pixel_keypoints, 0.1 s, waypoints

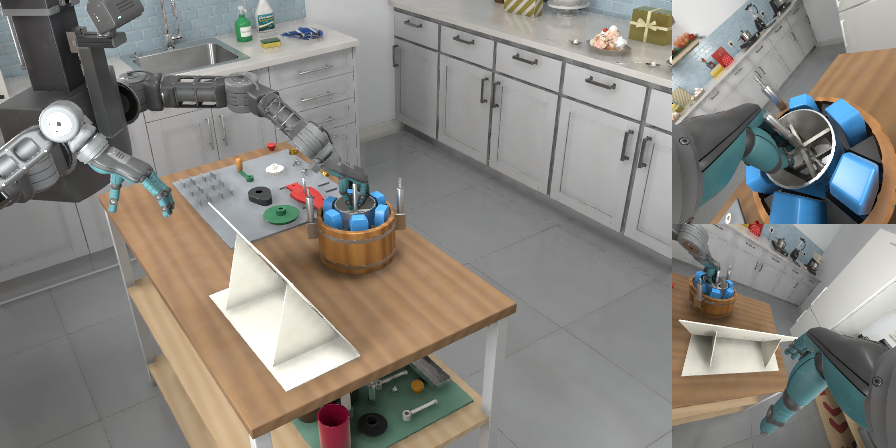R -394 -35 1356, 6 86 51, 100 -2 -7, 96, tips 15 -12 123, 21 106 124, 4 106 125, -13 107 122. L 50 -53 1831, 6 85 53, -99 10 -6, 0, tips 17 -39 125, 26 -54 126, 8 -54 125, -11 -43 56. Base. Camera 1035, -6 -86 -51

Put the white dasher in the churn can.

R293392500 L515412501513471500522470501t500502500i500498500m500498500r500500500 B500500500
